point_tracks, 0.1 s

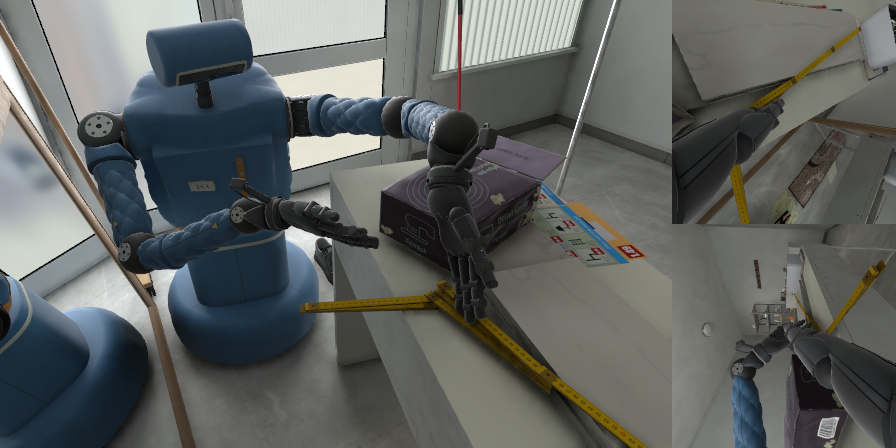R 23 -62 750, 80 -59 -12, 45 72 -53, 28, tips 57 103 74, 33 143 96, 6 153 102, -22 144 97. L 128 69 587, -63 66 -41, -61 -74 -27, 27, tips 57 -103 74, 33 -140 101, 6 -153 102, -22 -149 88. Camera 1264, -2 -82 -57
0: (294.0, 228.3, 0.764)
1: (341.9, 178.4, 0.762)
2: (354.9, 197.1, 0.737)
3: (0.057, 0.103, 0.074)
4: (0.033, 0.143, 0.096)
5: (0.006, 0.153, 0.102)
6: (-0.022, 0.144, 0.097)
10: (473.1, 216.1, 0.636)
11: (419.8, 261.7, 0.580)
12: (438.7, 286.1, 0.593)
13: (0.057, -0.103, 0.074)
14: (0.033, -0.140, 0.101)
15: (0.006, -0.153, 0.102)
16: (-0.022, -0.149, 0.088)

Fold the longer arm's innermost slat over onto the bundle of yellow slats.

0: (293.6, 229.8, 0.765)
1: (339.9, 178.3, 0.751)
2: (352.8, 198.4, 0.728)
4: (0.034, 0.142, 0.096)
5: (0.006, 0.153, 0.101)
6: (-0.022, 0.144, 0.098)
10: (473.5, 216.2, 0.637)
11: (420.2, 261.5, 0.582)
12: (439.1, 286.1, 0.595)
14: (0.033, -0.142, 0.097)
15: (0.006, -0.154, 0.100)
16: (-0.021, -0.149, 0.089)
